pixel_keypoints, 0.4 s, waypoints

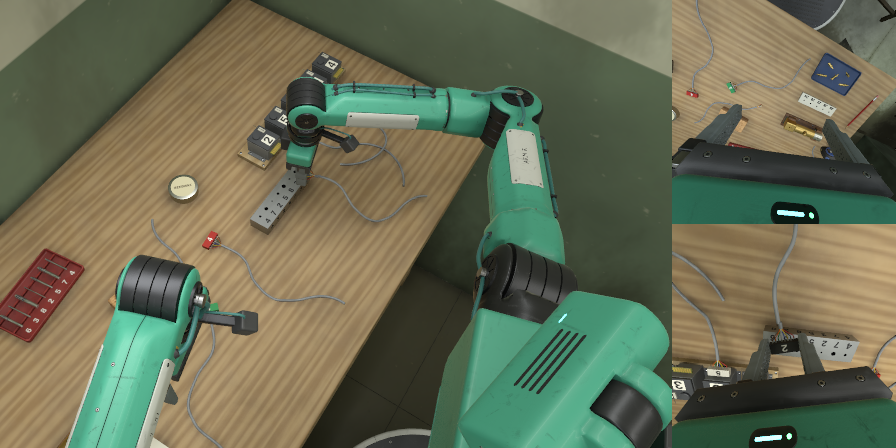R -65 -109 1338, -6 50 86, -23 83 -50, 37. L -204 178 888, -6 50 86, -26 83 -50, 110. Base. Camera 1184, 6 -50 -86

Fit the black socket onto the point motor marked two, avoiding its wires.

R455335539460378534448401540 L337644500332761500368630500 B500500500
